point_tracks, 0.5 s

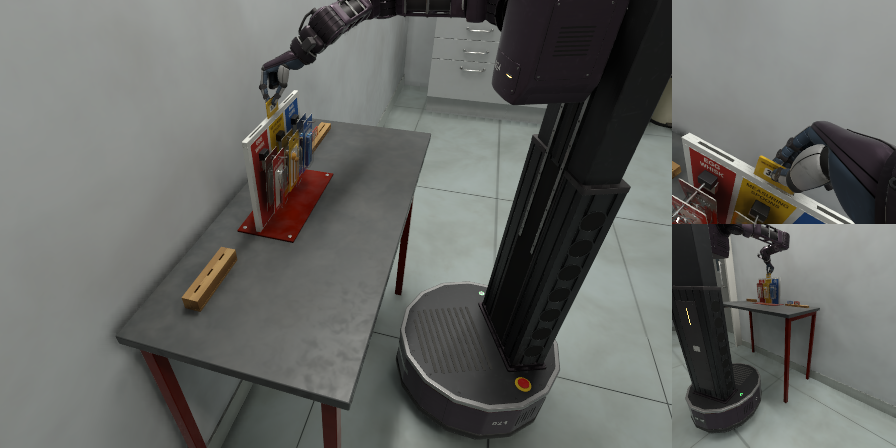R -148 -287 996, -18 93 32, -95 -25 19, 0, tips 13 34 104, 20 45 105, 5 45 105, -9 36 47, -18 35 42. Base. Camera 1459, -1 -78 -62
0: (278.2, 44.2, 0.957)
1: (275.0, 100.1, 0.994)
2: (267.0, 98.3, 0.998)
3: (0.013, 0.034, 0.104)
4: (0.020, 0.045, 0.105)
5: (0.005, 0.045, 0.105)
6: (-0.009, 0.036, 0.047)
7: (-0.018, 0.035, 0.042)
base: (0.000, 0.000, 0.000)

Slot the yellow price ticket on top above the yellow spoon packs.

0: (278.6, 47.5, 0.962)
1: (275.3, 103.0, 0.999)
2: (267.4, 101.3, 1.003)
3: (0.014, 0.048, 0.098)
4: (0.018, 0.037, 0.102)
5: (0.004, 0.038, 0.102)
6: (-0.009, 0.036, 0.046)
